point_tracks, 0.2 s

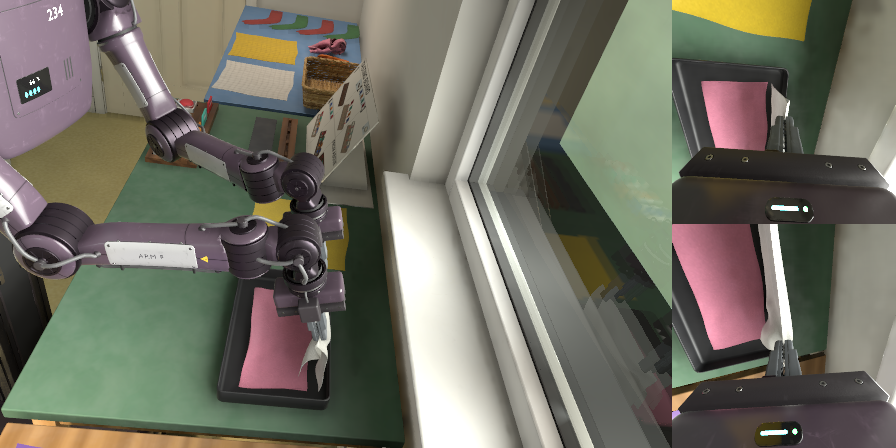R -29 188 916, 14 77 62, 99 -11 -8, 2. L -30 77 1057, 14 77 62, 99 -11 -8, 2. Base. Camera 846, 16 -77 -61
0: (306.6, 282.6, 0.841)
1: (312.1, 331.7, 0.916)
2: (324.5, 330.5, 0.915)
10: (310.0, 214.5, 0.983)
11: (325.3, 260.7, 1.056)
12: (314.6, 261.9, 1.058)
base: (0.000, 0.000, 0.000)

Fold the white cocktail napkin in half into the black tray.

0: (305.7, 286.9, 0.847)
1: (311.9, 335.3, 0.922)
2: (323.2, 334.2, 0.921)
10: (309.1, 218.0, 0.988)
11: (324.0, 263.8, 1.061)
12: (314.3, 264.9, 1.063)
